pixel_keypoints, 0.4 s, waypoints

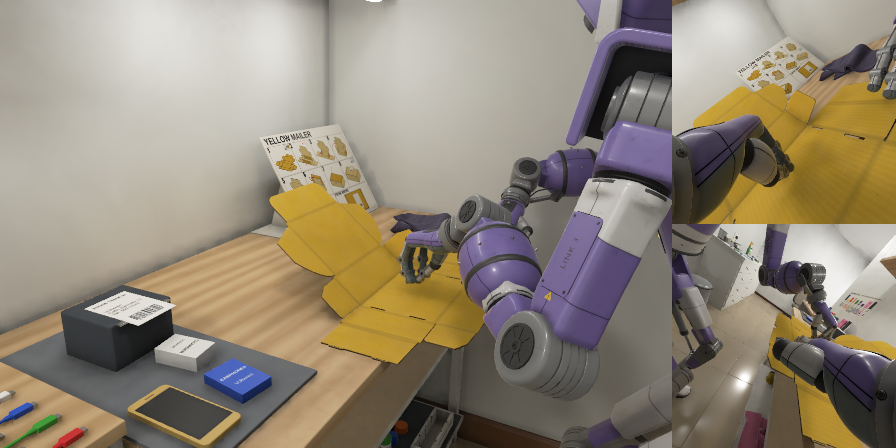R 380 80 1201, -13 98 13, -61 2 -79, 46, tips 54 88 74, 27 144 96, 4 153 102, -17 145 97. L 169 107 1055, -17 86 48, 56 49 -67, 0, tips 12 -46 122, 21 -48 125, 4 -52 126, -13 -50 121. Base. Camera 1214, 0 -96 -28

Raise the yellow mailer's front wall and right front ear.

R702502451696580450688584452t499500500i500500500m500499500r500500500 L582501492576586483572579487t502504501i501498501m500502499 B500500500
